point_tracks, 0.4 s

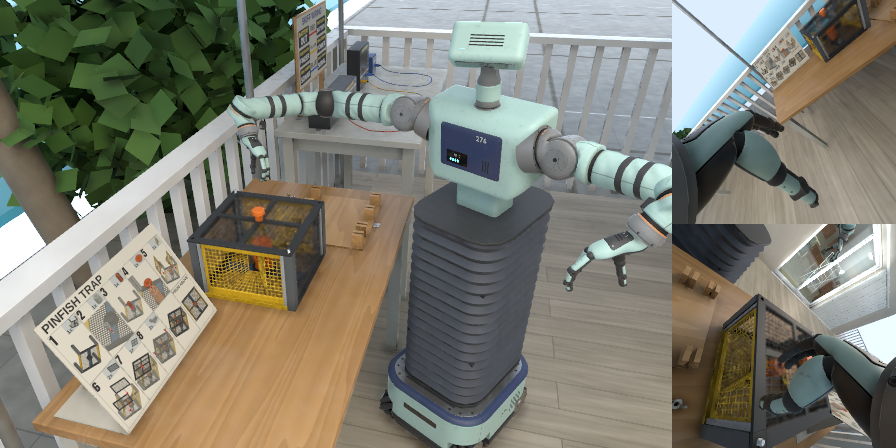R -239 -153 1675, -11 90 42, 59 40 -70, 50, tips 13 8 104, 20 71 106, 5 71 106. L 474 107 993, 2 86 52, 100 -2 0, 81, tips 13 10 103, 18 -89 104, 3 -90 105. Base. Camera 972, -2 -86 -52
0: (259.2, 135.4, 1.624)
1: (251.8, 169.5, 1.699)
2: (263.0, 177.1, 1.650)
3: (0.013, 0.008, 0.104)
4: (0.020, 0.071, 0.106)
5: (0.005, 0.071, 0.106)
10: (610.7, 225.3, 0.931)
11: (622.3, 280.8, 0.993)
12: (567.2, 281.9, 0.993)
13: (0.013, 0.010, 0.103)
14: (0.018, -0.089, 0.104)
15: (0.003, -0.090, 0.105)
base: (0.000, 0.000, 0.000)

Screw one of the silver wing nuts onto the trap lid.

0: (262.2, 140.7, 1.696)
1: (252.7, 173.6, 1.765)
2: (264.7, 180.7, 1.718)
10: (610.7, 225.1, 0.931)
11: (622.3, 280.6, 0.993)
12: (567.2, 281.8, 0.993)
